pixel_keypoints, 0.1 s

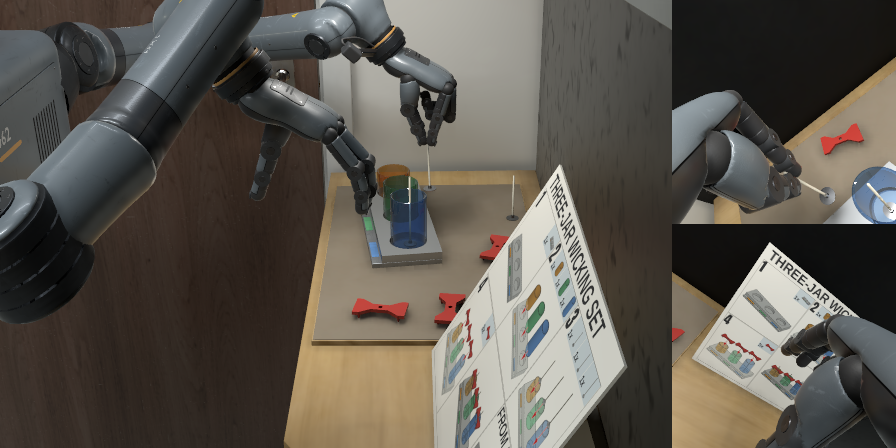R -27 -37 1145, 4 90 44, 99 2 -14, 96, tips 17 -13 122, 29 106 123, 6 107 125, -18 107 121. L 141 -133 1567, 8 91 42, -99 2 15, 0, tips 16 -36 124, 24 -49 124, 6 -44 71, -13 -41 64. Base. Camera 753, -4 -90 -44

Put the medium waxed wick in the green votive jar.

R469293500423447500527450500 L567233514565349512581347513t501495499i500501499m500500500r500500500 B500500500
